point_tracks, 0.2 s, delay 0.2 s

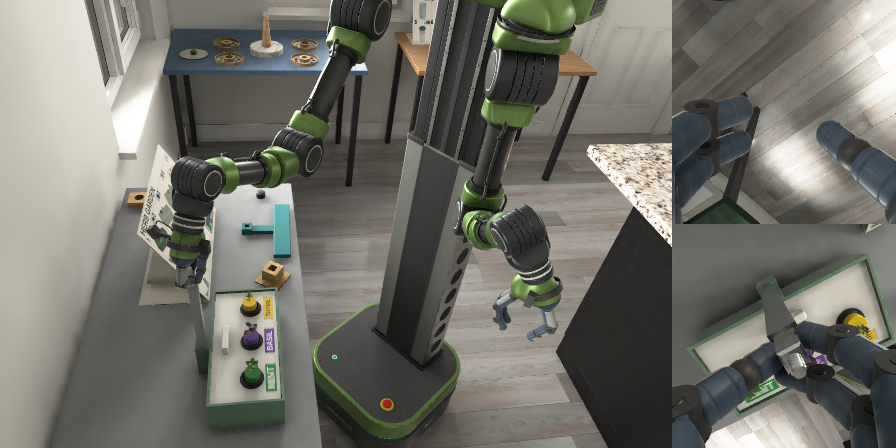R -302 113 1092, -12 66 74, 24 -70 67, 0, tips 0 -8 144, 12 15 147, -12 1 143. L 372 211 1057, -6 76 65, 81 42 -41, 38, tips 0 29 145, 12 -27 146, -12 -27 146. Base. Camera 1916, 6 -77 -64
0: (186.0, 240.5, 1.004)
1: (189.5, 280.6, 1.086)
2: (193.5, 273.3, 1.099)
3: (0.000, -0.008, 0.144)
4: (0.012, 0.015, 0.147)
5: (-0.012, 0.001, 0.143)
10: (536.0, 286.3, 0.980)
11: (531.5, 333.7, 1.045)
12: (504.0, 319.4, 1.069)
13: (0.000, 0.029, 0.145)
14: (0.012, -0.027, 0.146)
15: (-0.012, -0.027, 0.146)
base: (0.000, 0.000, 0.000)

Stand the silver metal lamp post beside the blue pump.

0: (187.1, 244.9, 1.011)
1: (190.4, 284.5, 1.093)
2: (194.4, 277.2, 1.107)
3: (0.000, 0.002, 0.138)
4: (0.012, -0.002, 0.140)
5: (-0.012, -0.002, 0.142)
10: (535.8, 286.3, 0.980)
11: (531.4, 333.7, 1.045)
12: (504.0, 319.5, 1.069)
